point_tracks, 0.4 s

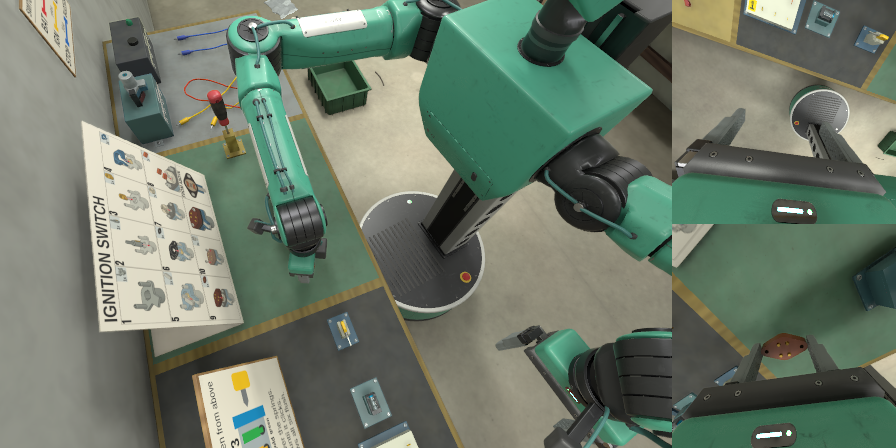R -67 88 742, -3 44 90, 7 -89 44, 65. L 281 226 469, -3 43 90, -49 -79 37, 110. Base. Camera 765, 3 -44 -90
0: (302.3, 241.2, 0.634)
1: (303.3, 280.5, 0.723)
2: (307.4, 244.7, 0.761)
10: (595.8, 382.2, 0.361)
11: (502.3, 340.1, 0.492)
12: (567.4, 429.1, 0.445)
base: (0.000, 0.000, 0.000)

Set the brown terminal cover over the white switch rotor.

0: (289.4, 190.7, 0.643)
1: (296.4, 234.9, 0.733)
2: (292.0, 202.7, 0.769)
10: (596.3, 382.2, 0.359)
11: (502.4, 340.1, 0.491)
12: (567.9, 429.4, 0.443)
